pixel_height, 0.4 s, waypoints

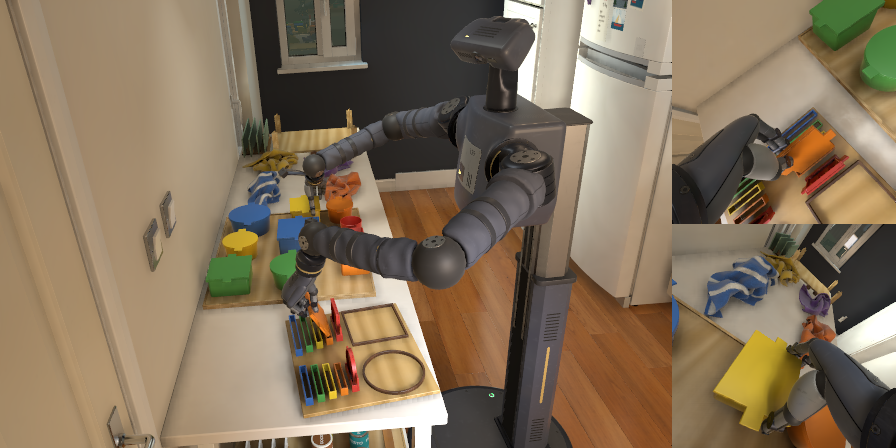R -129 830 1808, -1 100 6, -6 -6 100, 96, tips 13 -12 123, 22 108 123, 5 103 126, -14 99 122, -28 101 104. L -100 785 1113, 37 91 17, 92 -38 1, 0, tips 15 -41 124, 22 -54 125, 6 -52 125, -10 -42 56, -22 -41 51. Base. Camera 894, -2 45 89, 100 5 0

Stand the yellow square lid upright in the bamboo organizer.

R311202068518501500491t503547501i497469506m499487500r504498500l500500500 L317307111497496529500t504458474i497521489m498521486r500500500l501501500
